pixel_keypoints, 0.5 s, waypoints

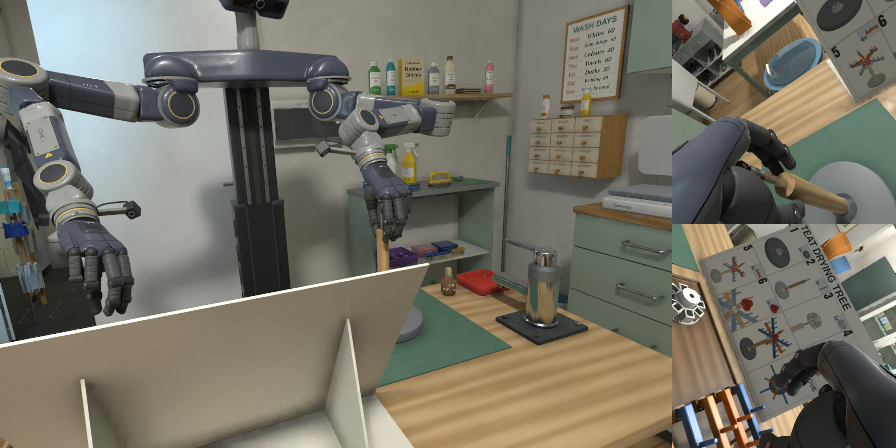R -350 124 586, 8 99 -12, 81 -14 -57, 46, tips 15 17 124, 24 77 125, 6 77 125, -10 40 66, -21 39 60. L 94 18 772, 4 97 23, -45 -19 87, 29, tips 15 -25 124, 24 -69 125, 6 -69 125, -10 -40 66, -21 -39 59. Base. Camera 402, -5 -97 -23

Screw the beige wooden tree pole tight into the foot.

R269504499260621501281620497t500500500i500500500m500500500r500500500l500500500 L544423499535512475557511525t500500500i499499500m500500500r500500500l500500499 B500500500
